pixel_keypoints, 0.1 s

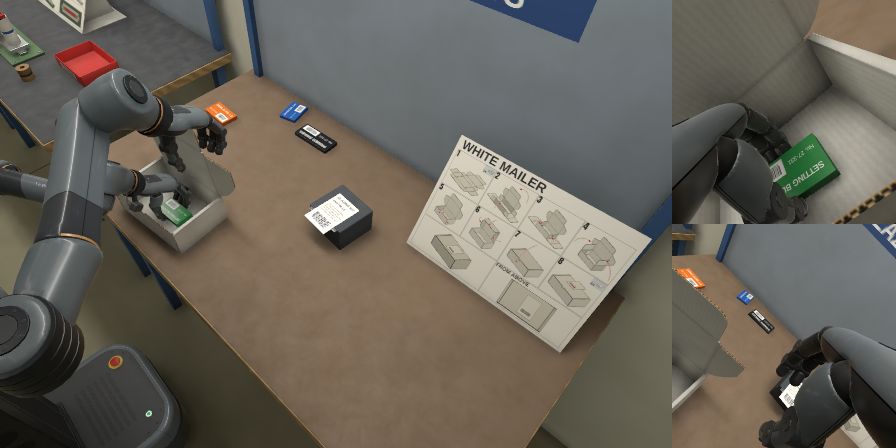R -270 -132 878, 1 63 78, 54 -66 52, 52, tips 17 13 123, 27 81 125, 6 81 124, -16 81 121. L -431 -39 1230, 1 62 78, -66 59 -46, 46, tips 16 -14 124, 26 -76 124, 6 -76 125, -15 -77 121. Base. Camera 1811, 0 -63 -78

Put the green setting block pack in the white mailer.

R340316500345410502370379499t500500500i500500500m500500501r500501500 L324430501330485504346469498t501495500i500502500m500502500r500502500 B500500500
